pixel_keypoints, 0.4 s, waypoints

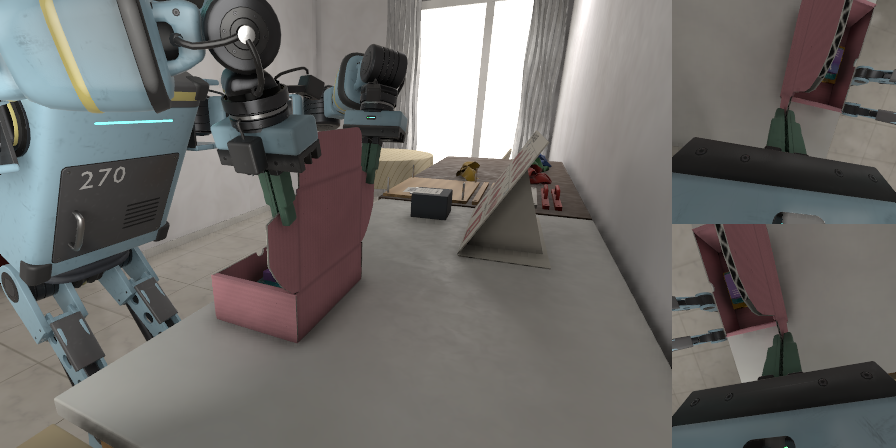R -66 -13 476, 13 82 55, 89 15 -43, 2. L 59 -89 717, -14 99 3, -90 -14 41, 2. Base. Camera 331, 0 -96 -30

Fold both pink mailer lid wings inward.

R404344557435477530441482521 L518336511516429499524429513 B500500500
